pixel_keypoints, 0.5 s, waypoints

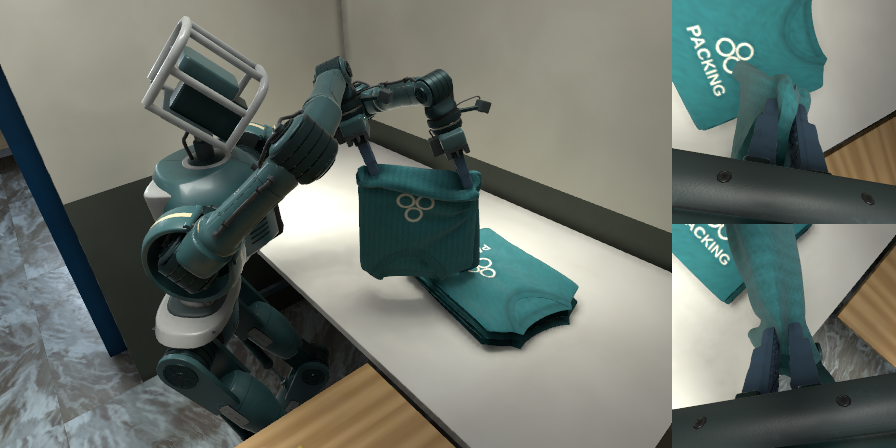R 80 -119 1039, 41 85 32, -7 38 -92, 10. L 279 -94 1043, 40 85 34, -7 40 -91, 11. Base. Camera 1640, -9 -84 -53

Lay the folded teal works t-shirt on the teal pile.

R514338500536413497536418503 L610357500629436503627430497 B500500500
